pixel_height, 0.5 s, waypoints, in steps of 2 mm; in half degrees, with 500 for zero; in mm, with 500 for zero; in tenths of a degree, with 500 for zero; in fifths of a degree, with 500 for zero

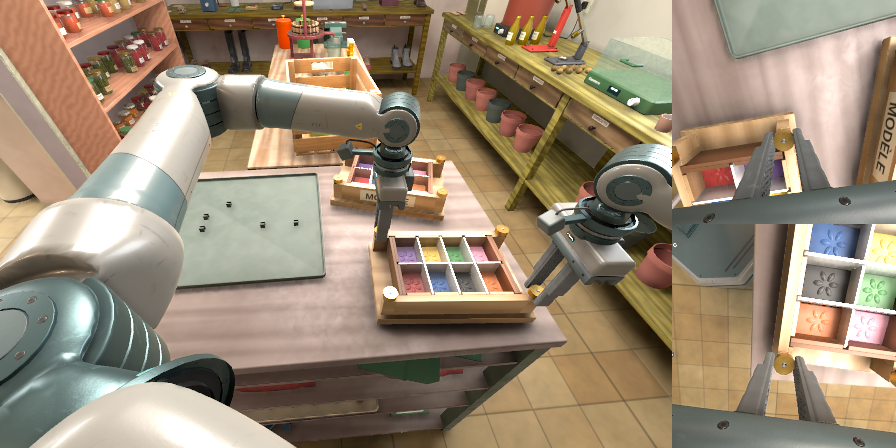R 377 481 303, 0 100 0, 0 0 100, 27. L 100 480 462, 0 100 0, 1 0 100, 26. Base. Head 34 45. Camera 1410, 0 71 71, 100 0 0

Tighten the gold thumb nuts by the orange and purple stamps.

R536290464500537500495 L380229464500500500497 B500500500
